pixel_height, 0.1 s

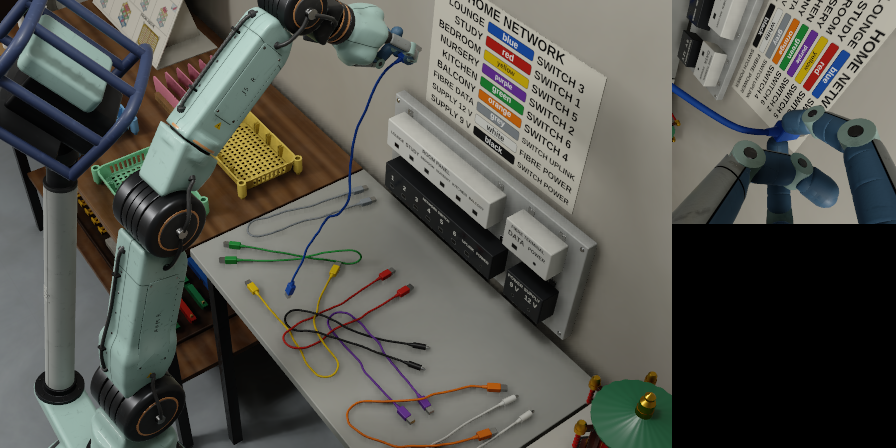R 107 815 1213, 65 63 43, 52 -78 35, 20, tips 0 29 102, 11 0 143, -13 1 144. Base. Camera 1465, 0 70 72, 100 -1 0

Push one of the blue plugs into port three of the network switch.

R400054650500500500498t500500500i477497486m523495486 B500500500
